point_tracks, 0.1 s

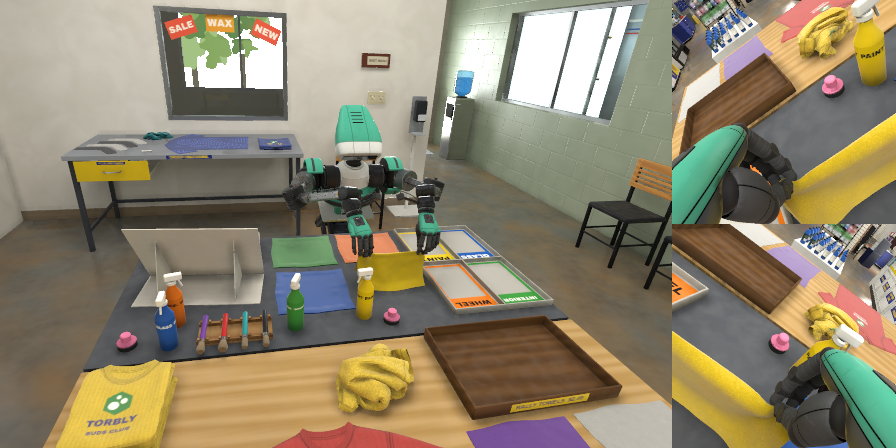R 108 101 1407, 9 91 41, 29 37 -88, 0, tips 16 49 121, 23 58 126, 4 57 125, -12 50 119, -28 52 109. L 307 95 1444, -15 92 37, -13 -39 91, 0, tips 14 -49 120, 22 -59 126, 3 -58 124, -12 -50 119, -28 -54 109. Base. Camera 806, 4 -91 -41
0: (363.1, 220.8, 1.359)
1: (364.1, 250.0, 1.416)
2: (366.1, 252.4, 1.399)
3: (0.016, 0.049, 0.121)
4: (0.023, 0.058, 0.126)
5: (0.004, 0.057, 0.125)
6: (-0.012, 0.050, 0.119)
7: (-0.028, 0.052, 0.109)
10: (425.8, 218.8, 1.399)
11: (417.2, 247.5, 1.453)
12: (418.9, 249.9, 1.435)
13: (0.014, -0.049, 0.120)
14: (0.022, -0.059, 0.126)
15: (0.003, -0.058, 0.124)
16: (-0.012, -0.050, 0.119)
17: (-0.028, -0.054, 0.109)
base: (0.000, 0.000, 0.000)

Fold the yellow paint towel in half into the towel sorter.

0: (362.8, 216.9, 1.359)
1: (363.8, 246.3, 1.416)
2: (365.9, 248.7, 1.398)
3: (0.021, 0.079, 0.101)
4: (0.020, 0.034, 0.114)
5: (0.004, 0.044, 0.120)
7: (-0.028, 0.053, 0.109)
10: (425.6, 215.1, 1.399)
11: (417.0, 243.9, 1.453)
12: (418.7, 246.3, 1.435)
13: (0.021, -0.079, 0.101)
14: (0.020, -0.032, 0.113)
15: (0.004, -0.048, 0.120)
16: (-0.011, -0.050, 0.120)
